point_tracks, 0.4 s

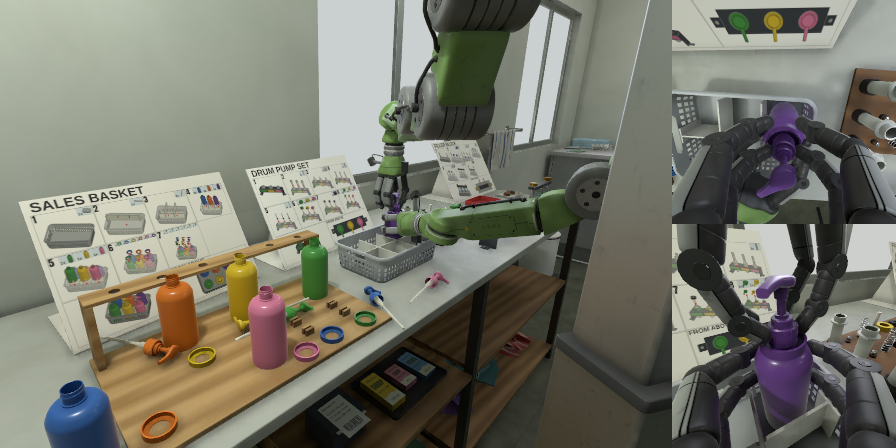R 180 -8 1112, -31 -6 95, 95 -10 31, 47, tips 19 -31 146, 18 31 146, -18 34 146, -18 -35 146. L 167 -59 1110, -1 95 31, 69 -22 69, 22, tips 18 19 147, 18 -19 147, -18 -19 146, -18 20 147. Base. Camera 1276, 0 -95 -31
0: (414.5, 222.5, 0.998)
1: (384.1, 221.4, 1.102)
2: (403.7, 219.2, 1.122)
3: (0.019, -0.031, 0.146)
4: (0.018, 0.031, 0.146)
5: (-0.018, 0.034, 0.146)
6: (-0.018, -0.035, 0.146)
10: (392.1, 164.0, 1.072)
11: (393.8, 202.3, 1.124)
12: (385.7, 204.8, 1.095)
13: (0.018, 0.019, 0.147)
14: (0.018, -0.019, 0.147)
15: (-0.018, -0.019, 0.146)
16: (-0.018, 0.020, 0.147)
base: (0.000, 0.000, 0.000)

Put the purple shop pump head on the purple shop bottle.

0: (415.0, 222.8, 0.998)
1: (386.8, 221.4, 1.104)
2: (401.9, 219.8, 1.120)
3: (0.018, -0.010, 0.140)
4: (0.018, 0.001, 0.136)
5: (-0.018, 0.000, 0.134)
6: (-0.018, 0.000, 0.134)
10: (395.3, 164.1, 1.077)
11: (400.1, 203.3, 1.116)
12: (386.4, 203.4, 1.115)
15: (-0.018, -0.002, 0.140)
16: (-0.018, 0.005, 0.142)
